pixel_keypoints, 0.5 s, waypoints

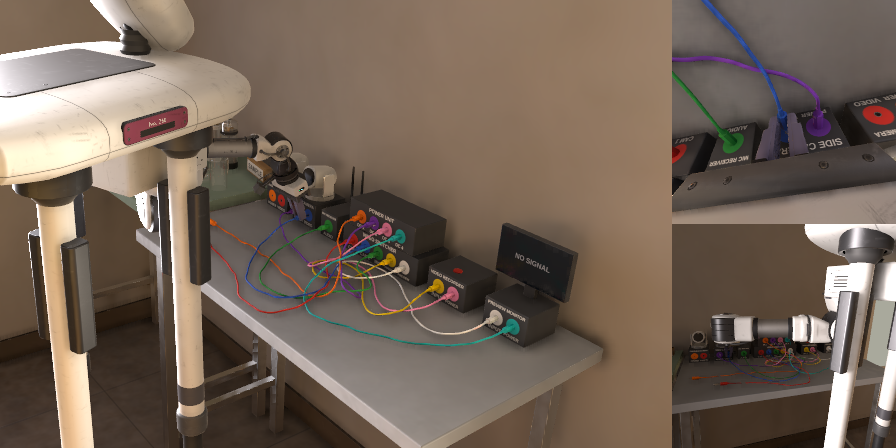R -101 -28 2154, 23 78 58, -63 -34 70, 12. Base. Camera 1729, 6 -92 -40

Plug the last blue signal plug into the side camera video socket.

R455430504469484506465481503 B500500500
